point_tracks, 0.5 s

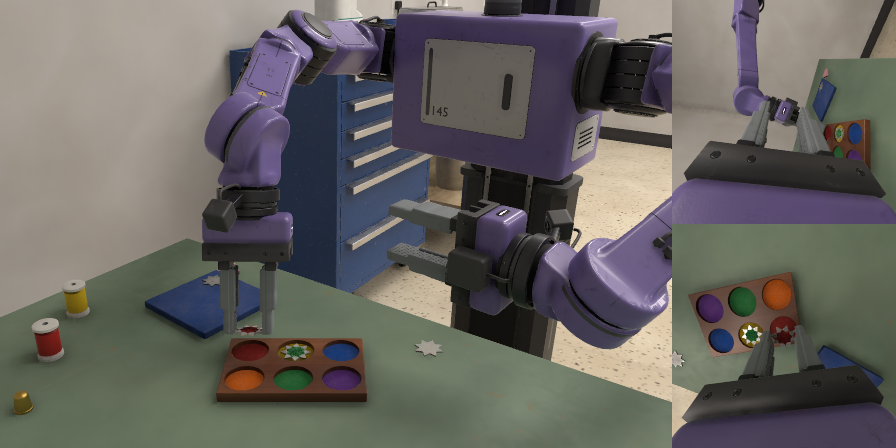R -99 110 698, -1 99 13, -100 -1 0, 32. L 72 8 649, -77 -24 59, 0 93 38, 40. Camera 1211, 1 -93 -38
0: (247.5, 215.3, 0.681)
1: (270.9, 320.2, 0.698)
2: (225.7, 319.7, 0.698)
10: (509.0, 262.8, 0.577)
11: (401.8, 256.2, 0.660)
12: (404.4, 204.3, 0.637)

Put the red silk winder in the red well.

0: (249.0, 219.7, 0.682)
1: (271.1, 324.1, 0.699)
2: (229.3, 323.8, 0.699)
10: (507.8, 262.8, 0.578)
11: (400.9, 256.2, 0.660)
12: (403.5, 204.2, 0.638)
